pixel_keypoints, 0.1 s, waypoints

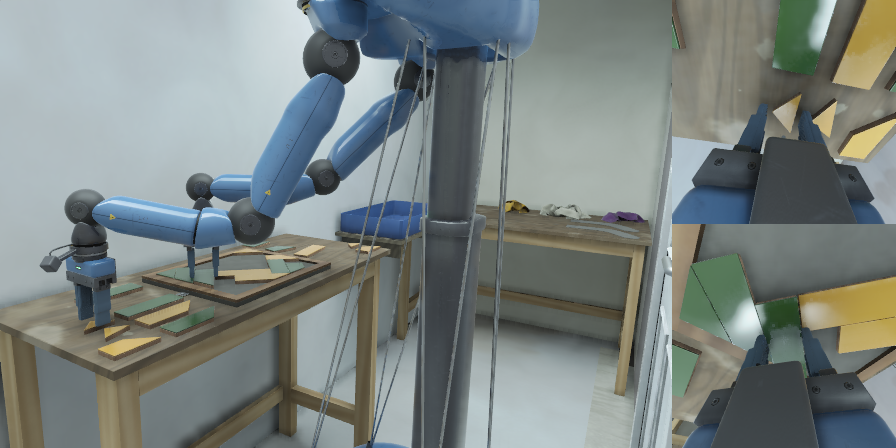R -349 126 1275, -2 98 18, 97 -3 23, 49. L -495 188 987, -2 98 18, 85 12 -51, 46. Base. Camera 388, 2 -98 -18

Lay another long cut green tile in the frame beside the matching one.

R367504501357571501379569500 L255552501269642501250632500 B500500500
